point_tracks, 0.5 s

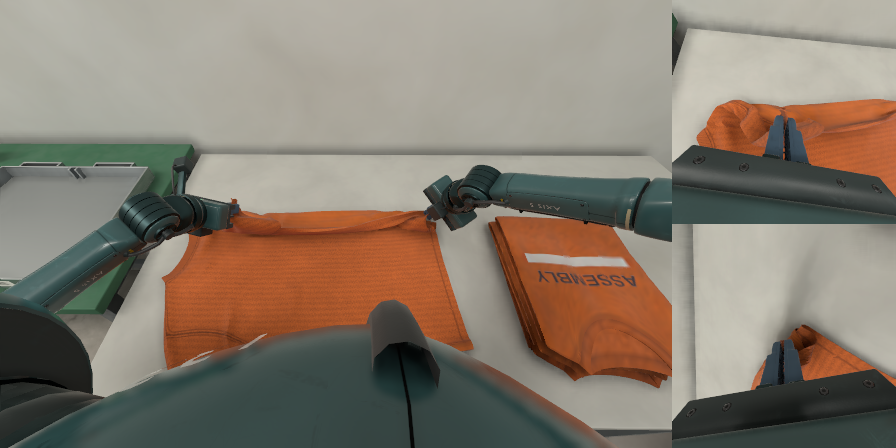R 239 -27 702, -10 19 98, 55 83 -11, 4. L -235 -36 622, 22 -12 97, 96 21 -19, 4. Base. Head 10 50. Camera 1379, 0 -64 -77
0: (454.1, 199.2, 0.585)
1: (426.8, 208.4, 0.704)
2: (432.3, 216.1, 0.701)
10: (191.8, 211.6, 0.506)
11: (235.2, 208.2, 0.620)
12: (225.6, 206.0, 0.624)
base: (0.000, 0.000, 0.000)
head: (0.176, 0.873)

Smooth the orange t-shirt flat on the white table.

0: (455.1, 215.6, 0.587)
1: (428.0, 222.5, 0.705)
2: (432.8, 229.4, 0.703)
10: (196.6, 253.0, 0.531)
11: (238.8, 242.9, 0.643)
12: (229.3, 240.1, 0.649)
